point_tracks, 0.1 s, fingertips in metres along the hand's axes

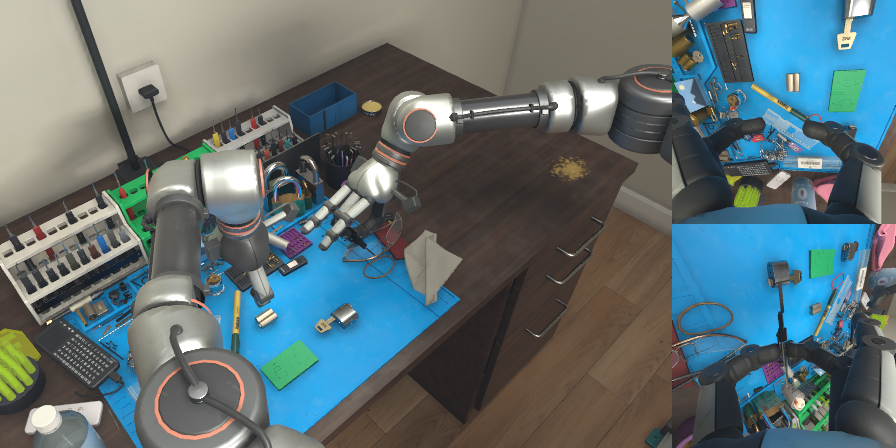R 20 24 961, -44 85 29, -64 -6 -77, 2, tips 0 -13 128, 23 81 144, 0 7 131, -23 85 143. L -140 92 881, -4 63 78, 54 67 -51, 39, tips 0 29 129, 23 -103 129, 0 -27 131, -23 -103 129. Base. Camera 1555, -2 -70 -71
0: (378.6, 176.3, 0.926)
1: (350.5, 236.9, 0.970)
2: (342.7, 236.4, 0.953)
3 thumb: (0.000, -0.013, 0.128)
4 index: (0.023, 0.081, 0.144)
5 middle: (0.000, 0.007, 0.131)
6 ring: (-0.023, 0.085, 0.143)
10: (240.3, 234.8, 0.787)
11: (255.9, 294.3, 0.866)
12: (238.9, 267.7, 0.896)
13 thumb: (0.000, 0.029, 0.129)
14 index: (0.023, -0.103, 0.129)
15 middle: (0.000, -0.027, 0.131)
16 ring: (-0.023, -0.103, 0.129)
base: (0.000, 0.000, 0.000)

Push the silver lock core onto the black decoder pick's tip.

0: (383.9, 170.0, 0.938)
1: (345.2, 228.8, 0.954)
2: (339.6, 225.5, 0.938)
3 thumb: (0.000, -0.006, 0.125)
4 index: (0.023, 0.079, 0.145)
5 middle: (0.000, -0.008, 0.120)
6 ring: (-0.023, 0.089, 0.140)
10: (243.2, 238.5, 0.795)
11: (258.2, 297.2, 0.874)
12: (241.6, 270.9, 0.903)
14 index: (0.023, -0.103, 0.128)
